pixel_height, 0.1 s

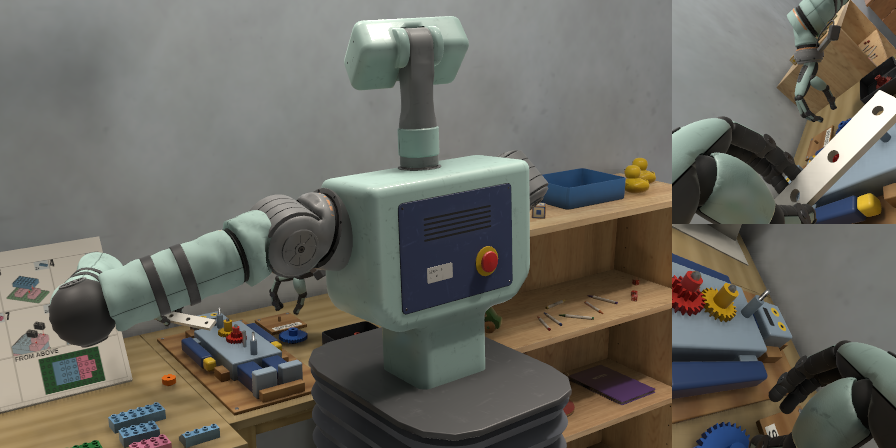R -115 671 1760, -11 99 5, -91 -12 40, 28, tips 13 19 104, 20 60 105, 6 60 105. L -321 592 1524, 21 91 37, -44 42 -79, 17, tips 13 -24 104, 20 -54 105, 6 -54 105. Base. Camera 754, 0 27 96, 100 2 0

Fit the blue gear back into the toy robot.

R291309075496501492501t500499500i500500500m500500500 L170314162500500500485t502482495i498508498m500509497 B500500500
